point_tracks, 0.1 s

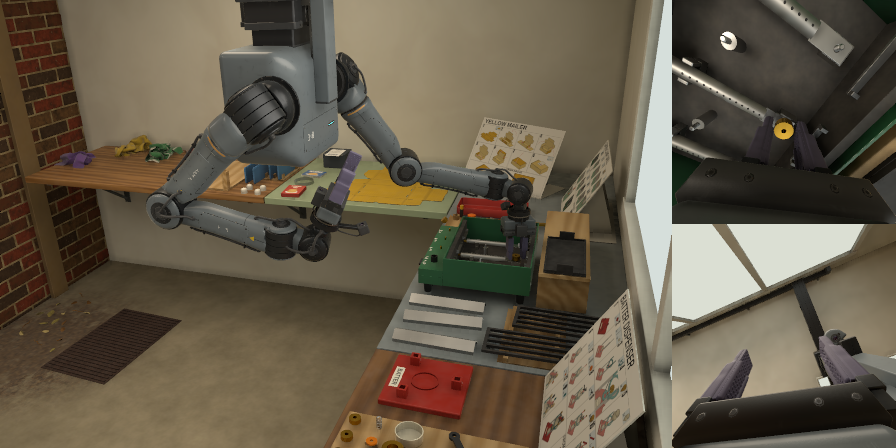R 31 -122 1324, 38 -79 -48, 16 -45 88, 94. L 563 95 1944, 5 93 37, 100 -5 0, 31. Base. Camera 932, -5 -92 -38
0: (328.4, 210.9, 1.381)
1: (345.8, 176.0, 1.274)
2: (353.5, 156.3, 1.374)
10: (517.3, 217.7, 1.900)
11: (523.2, 253.0, 1.944)
12: (507.0, 253.8, 1.944)
base: (0.000, 0.000, 0.000)

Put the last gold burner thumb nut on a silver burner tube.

0: (328.4, 210.9, 1.381)
1: (345.7, 176.0, 1.274)
2: (353.4, 156.3, 1.374)
10: (517.2, 214.1, 1.895)
11: (522.5, 248.6, 1.945)
12: (507.9, 251.3, 1.933)
